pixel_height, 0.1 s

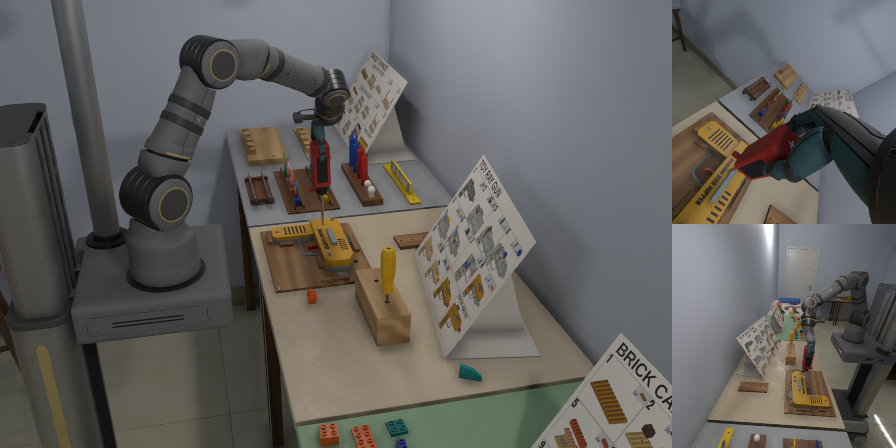R -42 635 1582, 0 100 0, -19 0 98, 36, tips 13 13 104, 20 61 105, 4 61 105. Base. Camera 901, 0 46 89, 100 1 0

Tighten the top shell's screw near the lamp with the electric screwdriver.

R319151267500500500485t503538486i498478493m500483493 B502451501
